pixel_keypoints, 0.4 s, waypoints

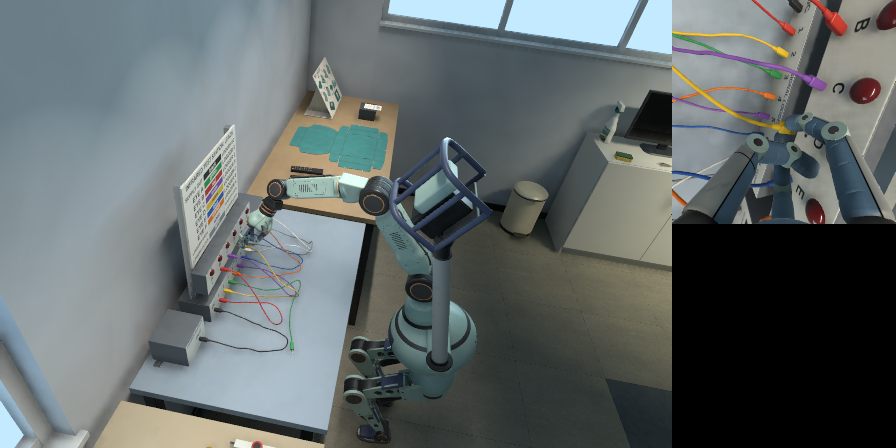R -331 77 1611, -55 78 29, -82 -57 -2, 18, tips 0 27 105, 12 3 144, -11 3 144. Base. Camera 1236, 10 -79 -61

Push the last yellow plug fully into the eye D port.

R425489504411530503406524503t500500503i488498495m511498495
